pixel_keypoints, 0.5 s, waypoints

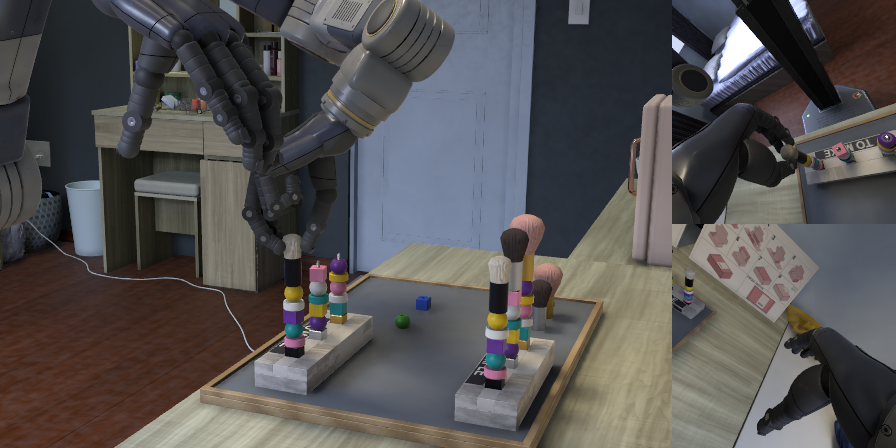R -102 -57 707, -1 98 22, 92 9 -37, 96, tips 15 -12 123, 21 106 124, 4 106 125, -13 107 122, -28 104 102. L -44 16 987, -1 98 22, 99 4 -14, 13, tips 16 -33 124, 24 -62 126, 6 -60 125, -10 -43 56, -22 -42 51. Base. Camera 1198, 1 -98 -22

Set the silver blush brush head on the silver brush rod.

R357138501 L457348500467521501448520500t500489497i499507498m500505498r500501500l501500500 B500500500
